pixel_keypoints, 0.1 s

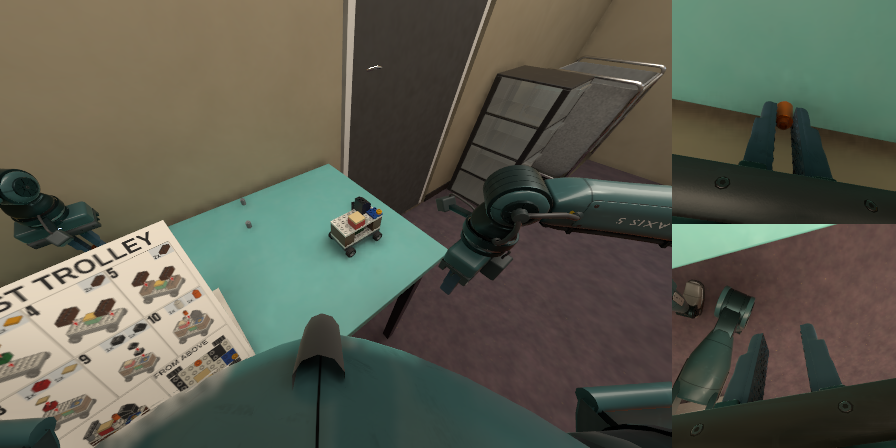R 226 111 432, 1 70 71, 80 -43 42, 30. L -600 56 556, -11 58 81, -80 43 -42, 15. Base. Head -3 46. Camera 499, 0 -70 -72

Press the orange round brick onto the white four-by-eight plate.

R644524500 L221474460263523476272518462 B500500500
